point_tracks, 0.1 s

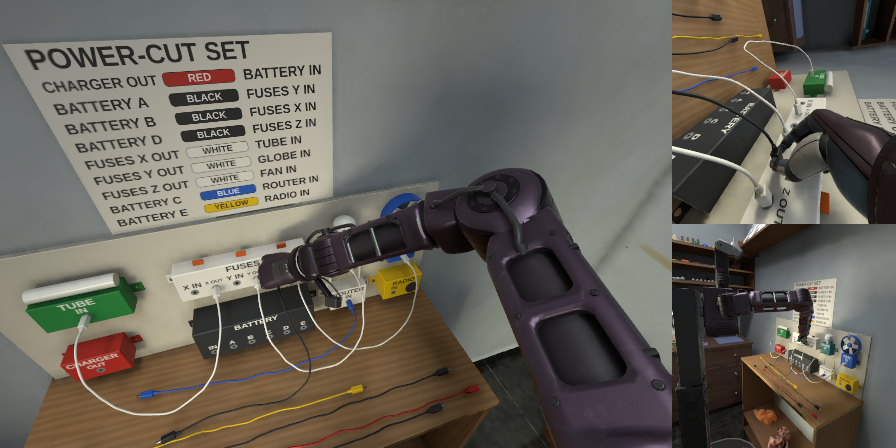R -125 119 647, -17 24 96, -96 16 -21, 2, tips 14 29 104, 14 49 105, 6 38 52, -8 34 48, -18 35 43. Base. Head -8 38. Camera 1518, 0 -79 -61
0: (274.8, 275.0, 0.532)
1: (281.1, 278.3, 0.649)
2: (270.8, 280.3, 0.645)
3: (0.014, 0.029, 0.104)
4: (0.014, 0.049, 0.105)
5: (0.006, 0.038, 0.052)
6: (-0.008, 0.034, 0.048)
7: (-0.018, 0.035, 0.043)
base: (0.000, 0.000, 0.000)
head: (-0.136, 0.656)

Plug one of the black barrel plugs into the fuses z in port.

0: (276.1, 274.3, 0.536)
1: (281.5, 277.8, 0.652)
2: (271.9, 279.7, 0.648)
3: (0.017, 0.058, 0.090)
4: (0.019, 0.021, 0.090)
5: (0.006, 0.038, 0.053)
6: (-0.008, 0.036, 0.048)
7: (-0.018, 0.034, 0.044)
